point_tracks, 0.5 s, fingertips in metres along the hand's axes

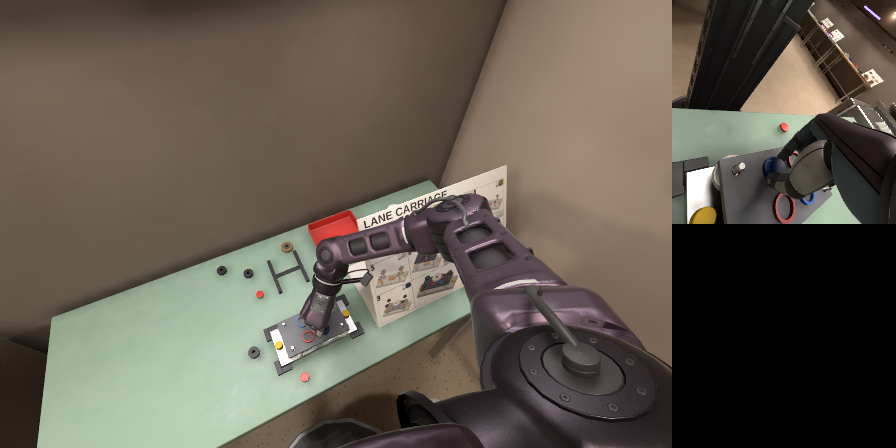R -29 242 703, 0 62 78, -40 72 -57, 8, tips 12 24 104, 13 53 106, 5 38 53, -9 36 47, -18 35 43. Base. Camera 759, 0 -62 -78
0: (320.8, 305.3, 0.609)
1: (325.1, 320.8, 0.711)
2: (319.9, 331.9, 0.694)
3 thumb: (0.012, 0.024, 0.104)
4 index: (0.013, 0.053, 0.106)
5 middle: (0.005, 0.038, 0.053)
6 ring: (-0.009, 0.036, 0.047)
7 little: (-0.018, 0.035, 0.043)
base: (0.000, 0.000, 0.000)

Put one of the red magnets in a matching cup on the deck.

0: (320.1, 301.7, 0.592)
1: (325.8, 315.9, 0.697)
2: (318.1, 331.9, 0.674)
3 thumb: (0.012, 0.016, 0.104)
4 index: (0.013, 0.062, 0.106)
5 middle: (0.005, 0.038, 0.058)
6 ring: (-0.009, 0.034, 0.050)
7 little: (-0.018, 0.033, 0.047)
